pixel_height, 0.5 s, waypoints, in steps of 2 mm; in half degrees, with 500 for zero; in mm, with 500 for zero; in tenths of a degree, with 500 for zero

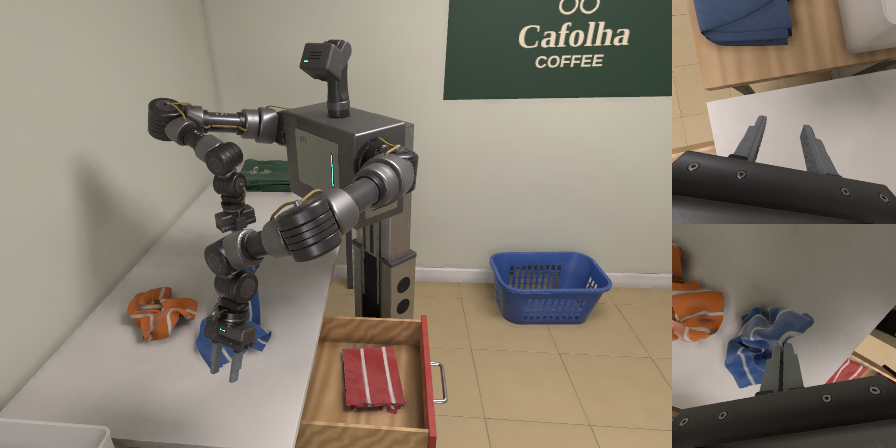R -329 710 1247, 0 100 0, 81 0 59, 2. L -287 773 781, -20 92 -34, -87 0 50, 46. Base. Camera 1723, -2 46 89, 100 4 0

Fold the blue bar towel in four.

R239245507500500500498 L224370475501499500500 B501500501
